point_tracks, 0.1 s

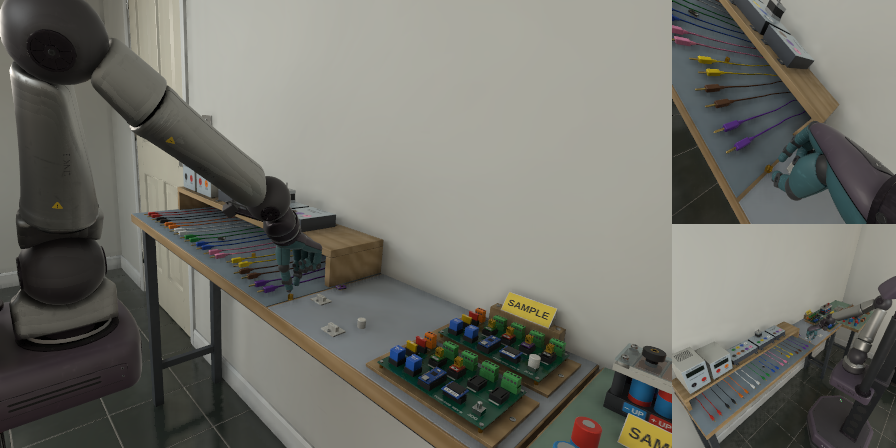R -90 124 858, -3 95 30, 40 -26 88, 6, tips 15 32 124, 16 62 126, 7 44 74, -10 40 66, -21 39 60. Base. Camera 375, 6 -97 -24
0: (292.2, 227.6, 0.823)
1: (288.9, 284.3, 0.847)
2: (295.1, 279.5, 0.870)
3: (0.015, 0.032, 0.124)
4: (0.016, 0.062, 0.126)
5: (0.007, 0.044, 0.074)
6: (-0.010, 0.040, 0.066)
7: (-0.021, 0.039, 0.060)
base: (0.000, 0.000, 0.000)

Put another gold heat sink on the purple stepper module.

0: (291.9, 228.7, 0.824)
1: (288.6, 285.4, 0.848)
2: (294.8, 280.6, 0.871)
3: (0.016, 0.032, 0.124)
4: (0.016, 0.061, 0.126)
6: (-0.010, 0.041, 0.065)
7: (-0.022, 0.039, 0.060)
